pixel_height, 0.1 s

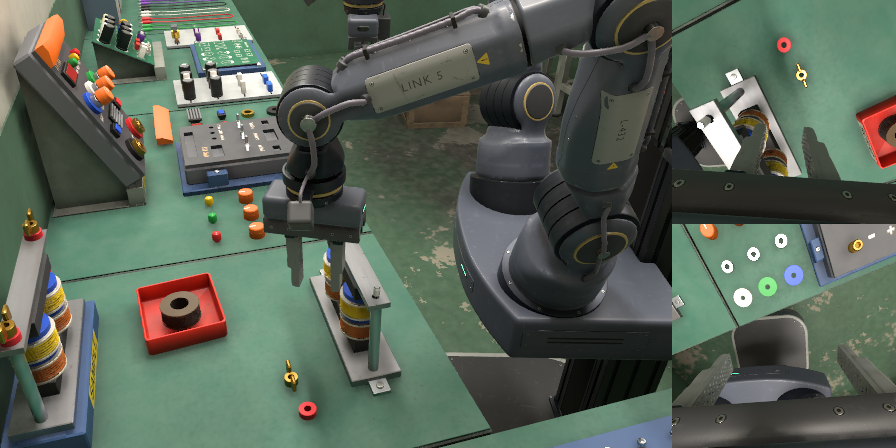R 44 370 1017, 0 100 0, 2 0 100, 110. L -24 463 592, 0 100 0, -98 0 21, 38. Base. Camera 604, 0 55 84, 100 0 0

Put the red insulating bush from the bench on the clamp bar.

R360081233 L310320113500470500500 B500500500
